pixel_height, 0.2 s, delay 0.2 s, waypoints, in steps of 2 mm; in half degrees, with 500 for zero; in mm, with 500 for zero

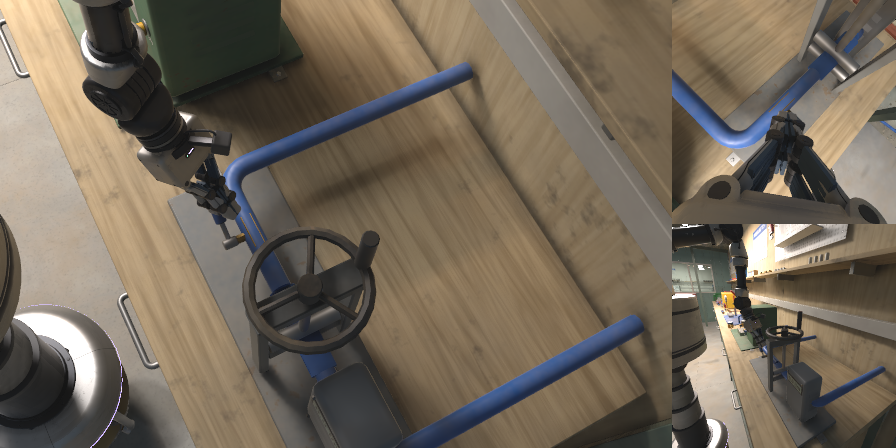R -85 1050 457, 42 87 -24, -50 1 -87, 0. Camera 2078, 7 92 38, 100 -8 0

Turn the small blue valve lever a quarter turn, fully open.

R215207497500500503500
